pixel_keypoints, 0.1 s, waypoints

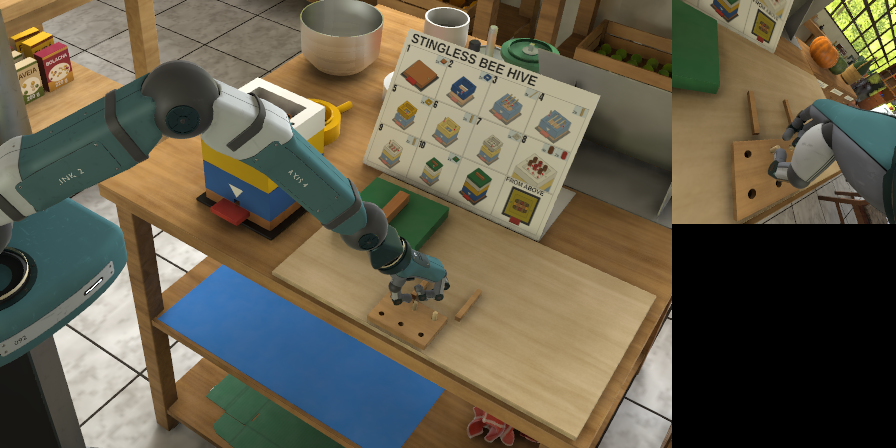R 141 137 1392, -4 75 66, 98 -11 19, 8, tips 17 30 106, 18 64 108, 7 44 74. Base. Camera 1053, 4 -75 -66

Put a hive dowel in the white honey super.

R585547505571622505585620505t500500500i499500500m500500500 B500500500
